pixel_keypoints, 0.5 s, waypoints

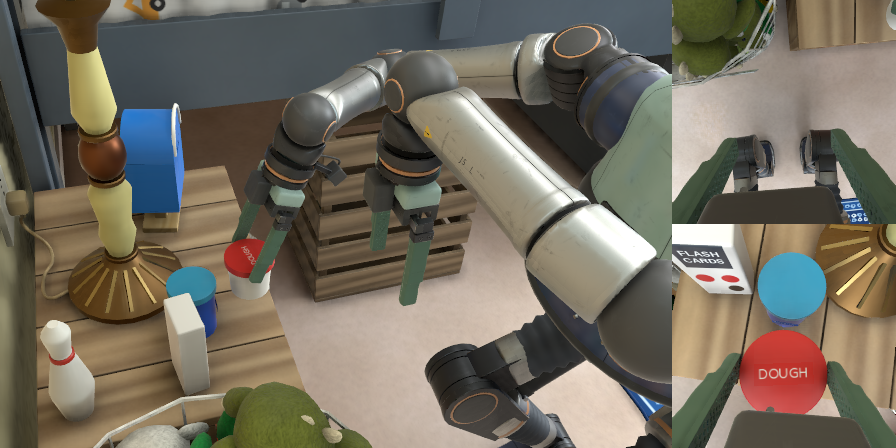R -126 45 987, -40 78 48, -39 -62 68, 73. L 65 48 782, -6 76 65, -32 -63 71, 80. Camera 805, 6 -76 -65

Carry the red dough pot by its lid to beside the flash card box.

R444535443429673443400610437 L569436500
